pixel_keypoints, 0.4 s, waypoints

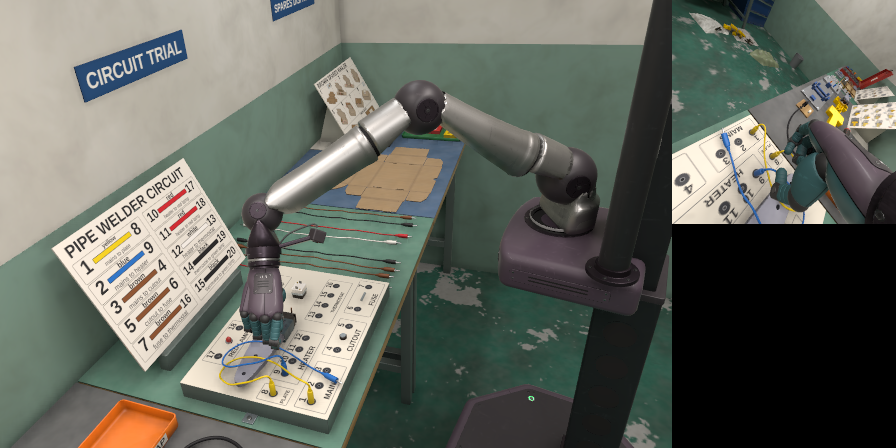R -109 215 1003, 6 87 49, 0 50 -87, 11, tips 18 28 106, 17 66 108, 6 43 75, -10 40 66, -21 39 60. Base. Camera 1591, -7 -86 -50

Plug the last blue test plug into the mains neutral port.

R434591499444661496442676501t500502499i500498499m500500499r500500500l500501500 B500500500
